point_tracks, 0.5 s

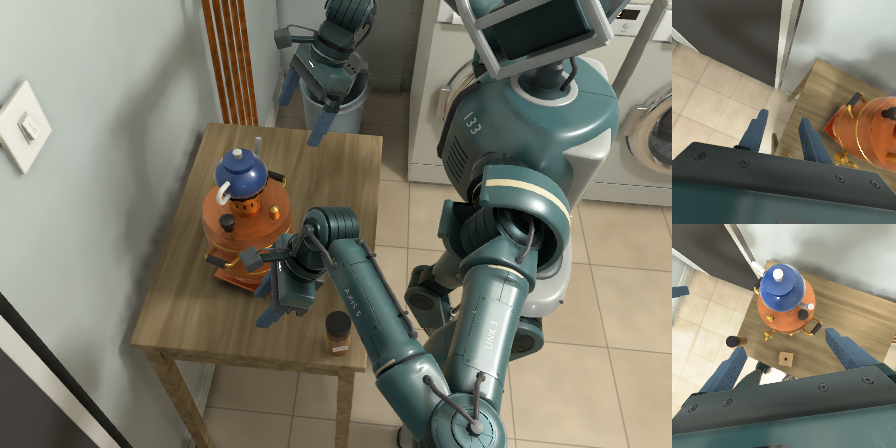R -65 -185 1003, -41 72 56, -47 -69 54, 110. L -113 129 890, -51 58 63, -12 -78 62, 44. Base. Camera 1074, 2 -62 -79
0: (325.4, 57.6, 0.935)
1: (315.0, 140.4, 0.968)
2: (282.6, 96.6, 1.038)
10: (298.7, 264.1, 0.814)
11: (262.1, 288.0, 0.910)
12: (263.8, 323.4, 0.871)
base: (0.000, 0.000, 0.000)

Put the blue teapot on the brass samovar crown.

done
